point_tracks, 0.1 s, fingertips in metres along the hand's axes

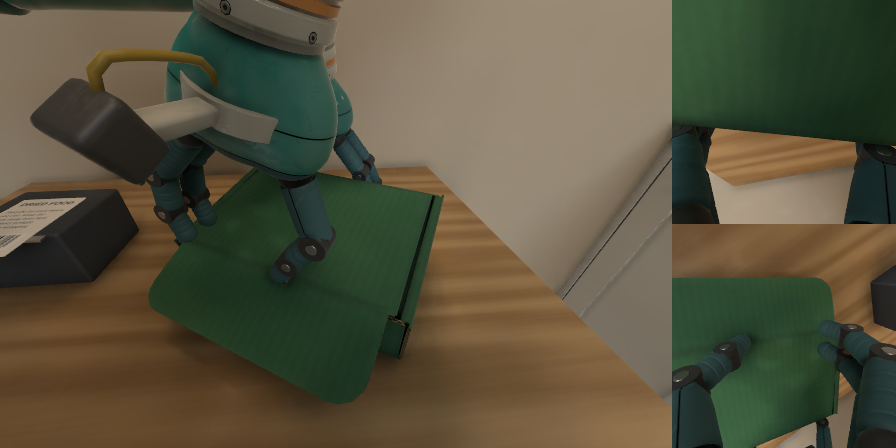R -78 15 207, -32 68 66, -88 -48 6, 64, tips 0 -41 145, 12 40 147, -12 40 147. L -16 -49 371, 9 70 71, -93 -19 30, 126, tips 0 75 146, 12 -74 147, -12 -74 147. Base. Head 12 35. Camera 241, 0 -82 -57
0: (256.1, 88.9, 0.128)
1: (283.1, 266.7, 0.205)
2: (194.3, 216.7, 0.210)
3 thumb: (0.000, -0.041, 0.145)
4 index: (0.012, 0.040, 0.147)
5 middle: (-0.012, 0.040, 0.147)
10: (311.4, 103.6, 0.286)
11: (280.0, 182.0, 0.393)
12: (373.8, 197.2, 0.349)
13 thumb: (0.000, 0.075, 0.146)
14 index: (0.012, -0.074, 0.147)
15 middle: (-0.012, -0.074, 0.147)
base: (0.000, 0.000, 0.000)
head: (0.209, 0.610)

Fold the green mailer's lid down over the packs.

0: (257.1, 85.9, 0.127)
1: (284.4, 264.9, 0.205)
2: (194.7, 214.9, 0.209)
3 thumb: (0.000, -0.042, 0.145)
10: (311.2, 103.7, 0.285)
11: (279.9, 182.1, 0.392)
12: (373.8, 197.5, 0.348)
15 middle: (-0.012, -0.074, 0.146)
head: (0.211, 0.610)
